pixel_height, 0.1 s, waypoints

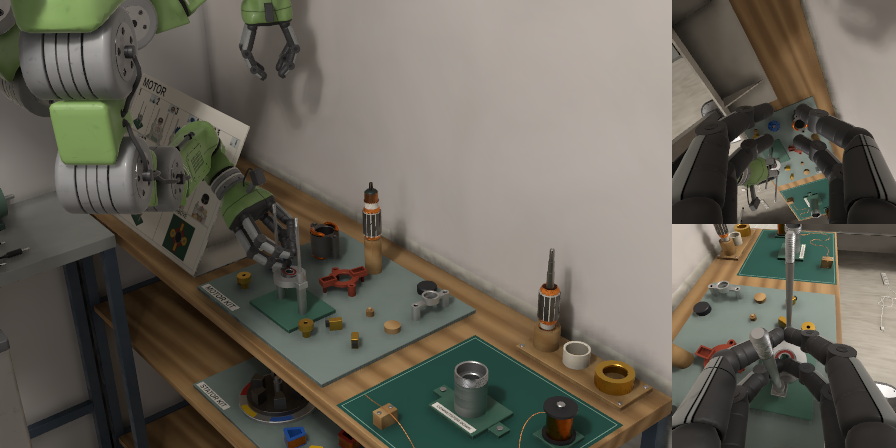R -123 815 1460, 60 60 -54, -67 0 -74, 0, tips 18 -6 147, 18 6 147, -18 5 146, -18 -7 147. L -150 589 1782, 0 100 0, 98 0 19, 21, tips 18 19 147, 18 -18 146, -18 -18 147, -18 18 147. Base. Camera 927, -2 46 89, 100 5 0

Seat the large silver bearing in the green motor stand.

R286263097499500500500t500503499i500495498m500495498r500505498 L271068338501500500500i500500500m500500499r500500500 B500500500
